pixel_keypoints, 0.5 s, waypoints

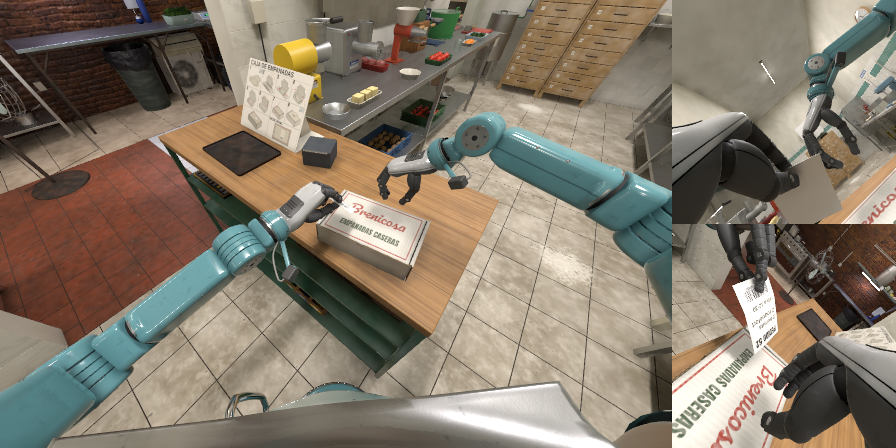R 147 -69 568, -5 63 77, -87 -41 28, 28, tips 15 25 124, 21 67 125, 4 68 125. L 1 -48 502, 60 -8 80, -40 83 38, 0, tips 16 -43 123, 16 -53 125, 6 -45 63. Base. Camera 557, 0 -65 -76

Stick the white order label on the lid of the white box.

R566367613562432597548424593t500501500i500501500m500501500 L507447601535457577539447577t501491497i502512495m500500500 B500500500
